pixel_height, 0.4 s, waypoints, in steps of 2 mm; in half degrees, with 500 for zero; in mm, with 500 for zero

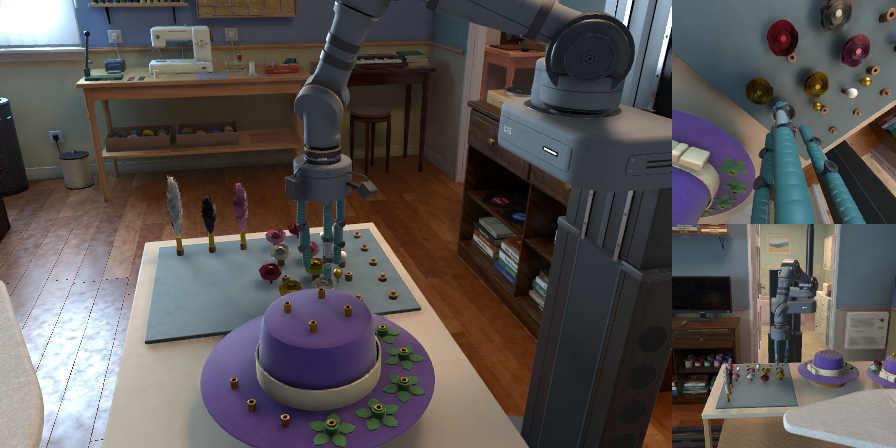R -22 486 917, 0 100 0, -21 0 98, 50. Camera 1336, 0 41 91, 100 0 0

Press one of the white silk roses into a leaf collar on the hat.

R323264423500499500500
